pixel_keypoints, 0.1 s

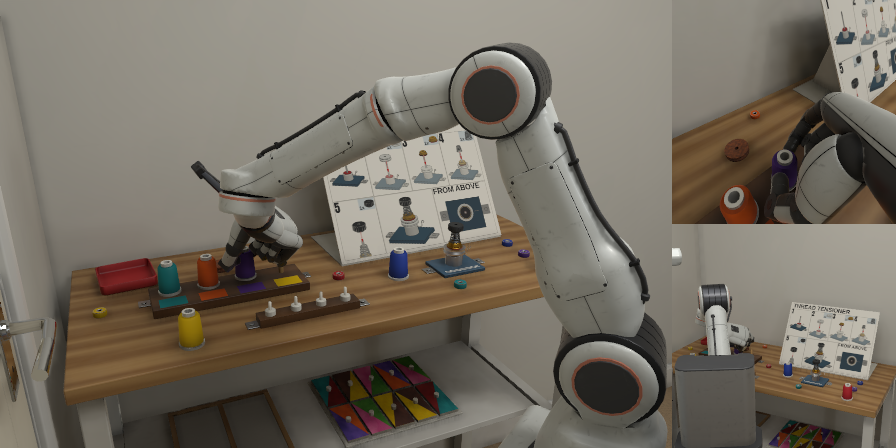R -185 74 1159, -43 69 59, 58 -29 76, 17, tips 24 40 154, 24 92 156, 9 64 89, -14 61 79, -31 60 72. Base. Camera 1378, -2 -94 -34

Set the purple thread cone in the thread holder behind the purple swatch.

R429496501404560506411554496t501508497i501492497m500500500r499500500l501500500
